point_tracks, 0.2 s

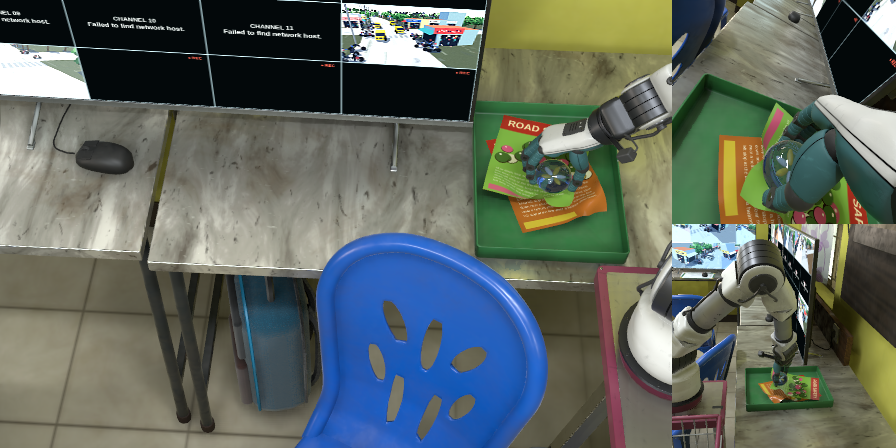R 379 -77 1824, -2 66 75, -95 -26 19, 53, tips 15 12 124, 22 79 125, 4 83 125, -13 80 122. Camera 1490, 0 -59 -81
0: (564.7, 129.7, 1.734)
1: (572.4, 184.5, 1.817)
2: (531.0, 174.1, 1.831)
3: (0.015, 0.012, 0.124)
4: (0.022, 0.079, 0.125)
5: (0.004, 0.083, 0.125)
6: (-0.013, 0.080, 0.122)

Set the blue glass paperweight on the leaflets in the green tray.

0: (564.6, 136.2, 1.736)
1: (568.1, 189.6, 1.821)
2: (535.1, 181.2, 1.833)
3: (0.015, 0.046, 0.117)
4: (0.020, 0.062, 0.122)
5: (0.004, 0.069, 0.122)
6: (-0.012, 0.074, 0.121)
